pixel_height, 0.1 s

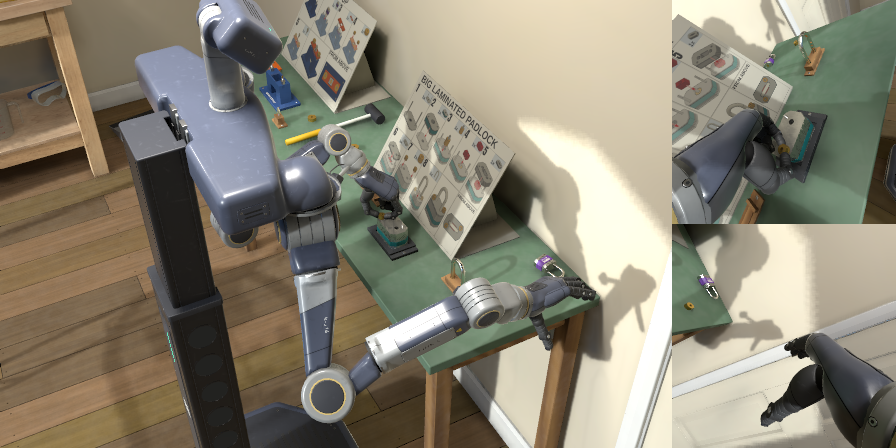R 372 1162 1080, 57 82 -5, 59 -37 71, 96, tips 15 -12 123, 21 106 124, 4 106 125, -13 107 122, -28 104 102. L 48 1290 1551, 0 100 1, -97 0 26, 3, tips 17 -34 106, 18 -59 108, 6 -44 69, -10 -42 62, -22 -40 56. Base. Camera 1346, -3 64 77, 100 5 0

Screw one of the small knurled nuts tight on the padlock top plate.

R563318183t500500500r500500500 L381217055500500500497t499492497i502508496m500500499r500500500l501500499 B500500500
